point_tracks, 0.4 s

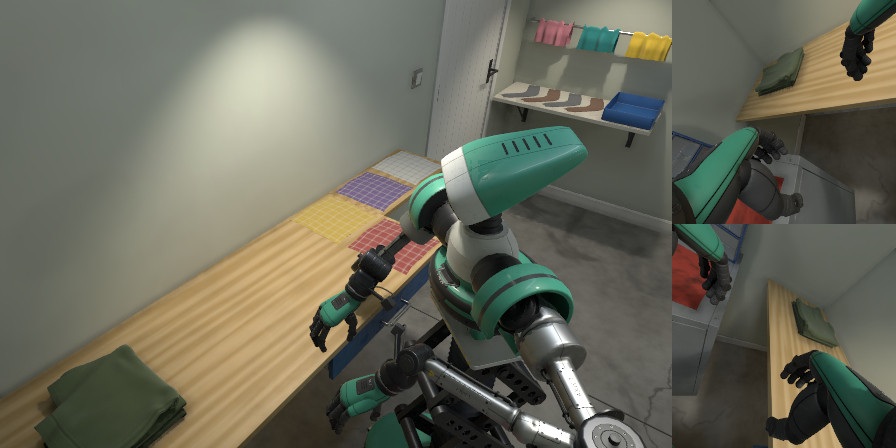R 1 291 1202, -1 83 56, -91 22 -35, 57, tips 15 11 124, 21 83 125, 4 83 125, -12 83 122, -28 85 109. L 43 408 1031, -1 83 55, 100 0 2, 58, tips 15 -10 124, 21 -83 125, 4 -83 125, -12 -83 122, -28 -85 109. Base. Camera 1924, 1 -83 -56
0: (336.1, 305.0, 1.135)
1: (349.5, 336.0, 1.216)
2: (321.2, 345.5, 1.189)
3: (0.015, 0.011, 0.124)
4: (0.021, 0.083, 0.125)
5: (0.004, 0.083, 0.125)
6: (-0.012, 0.083, 0.122)
7: (-0.028, 0.085, 0.109)
10: (357.2, 378.0, 0.965)
11: (373.4, 415.0, 1.032)
12: (336.9, 415.1, 1.031)
13: (0.015, -0.010, 0.124)
14: (0.021, -0.083, 0.125)
15: (0.004, -0.083, 0.125)
16: (-0.012, -0.083, 0.122)
17: (-0.028, -0.085, 0.109)
base: (0.000, 0.000, 0.000)

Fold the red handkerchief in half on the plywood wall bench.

0: (335.7, 305.6, 1.134)
1: (349.2, 336.4, 1.215)
2: (320.8, 346.0, 1.188)
7: (-0.028, 0.086, 0.109)
10: (356.6, 378.8, 0.964)
11: (372.9, 415.6, 1.031)
12: (336.4, 415.8, 1.030)
14: (0.021, -0.082, 0.125)
16: (-0.012, -0.084, 0.122)
base: (-0.055, -0.001, -0.102)
